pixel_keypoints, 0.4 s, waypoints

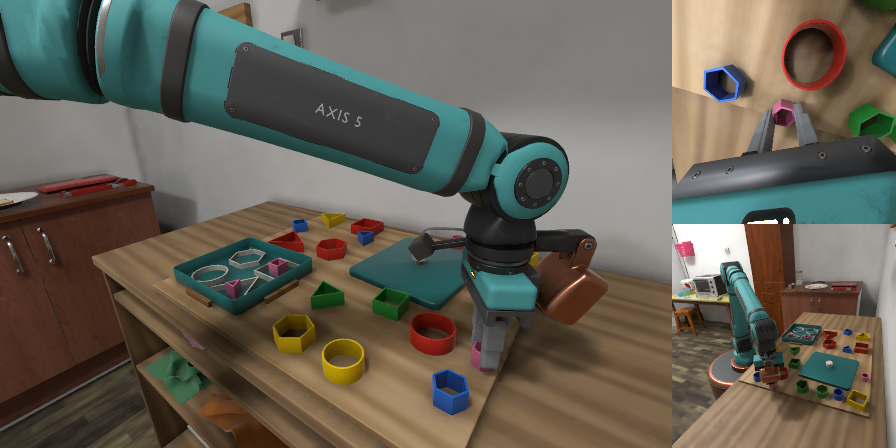R 191 158 420, 5 94 34, 11 -34 93, 28. Base. Camera 340, -5 -94 -34

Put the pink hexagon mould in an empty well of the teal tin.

R645515503640661507630629497 B500500500
